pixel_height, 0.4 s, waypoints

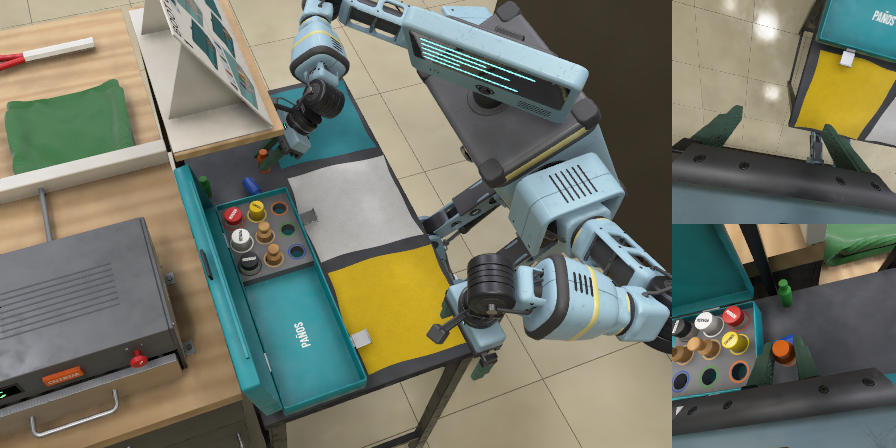R -116 1184 970, -66 71 -26, -37 0 93, 26. L 266 1049 467, 0 100 0, -35 0 94, 110. Base. Camera 1278, 4 83 56, 100 -5 0

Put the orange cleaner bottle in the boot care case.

R273182097500500500494 L461342229 B500500500
